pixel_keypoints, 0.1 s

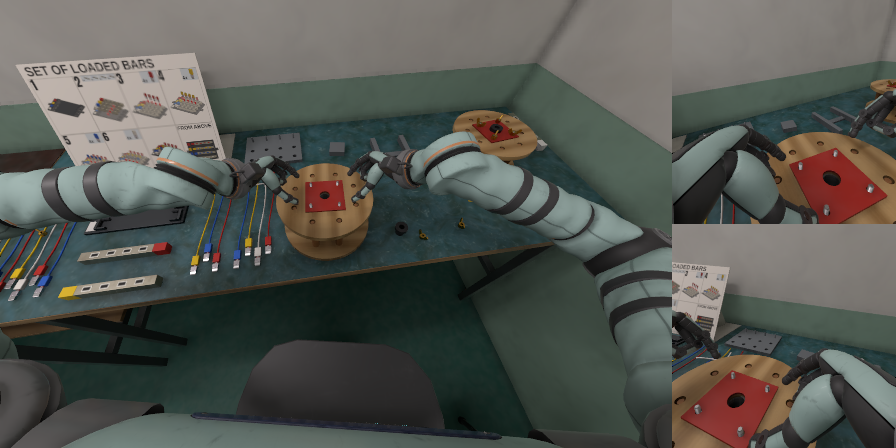R 37 -85 474, -63 47 62, -8 -83 55, 42, tips 12 2 104, 13 76 106, 5 37 62. L -87 -78 469, 65 38 66, 7 83 -55, 41, tips 12 -3 104, 13 -76 105, 6 -37 63. Base. Head 3 49. Camera 499, -1 -55 -83

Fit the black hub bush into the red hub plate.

R562379496518452500515424493t500501500i500500500m500500500 L404391495457456500458427493t500500500i500501500m500500500 B500500500
